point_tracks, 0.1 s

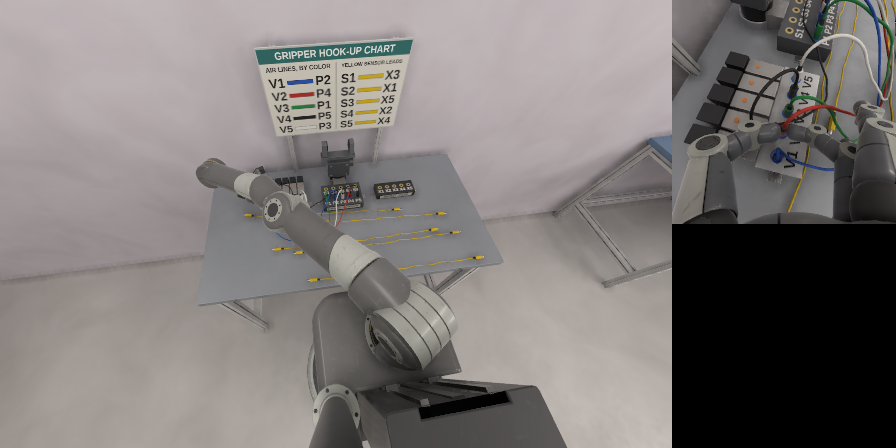R -252 -118 1051, 64 21 74, 34 78 -52, 6, tips 0 -16 158, 30 98 175, 0 13 160, -30 95 176. Base. Camera 1762, 0 -52 -86
0: (252.1, 186.8, 0.962)
1: (276.1, 193.7, 1.058)
2: (277.5, 198.0, 1.044)
3: (0.000, -0.016, 0.158)
4: (0.030, 0.098, 0.175)
5: (0.000, 0.013, 0.160)
6: (-0.030, 0.095, 0.176)
base: (0.000, 0.000, 0.000)

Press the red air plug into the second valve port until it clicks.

0: (252.5, 188.1, 0.969)
1: (276.5, 195.2, 1.063)
2: (277.5, 198.6, 1.052)
3: (0.000, 0.000, 0.147)
5: (0.000, -0.014, 0.142)
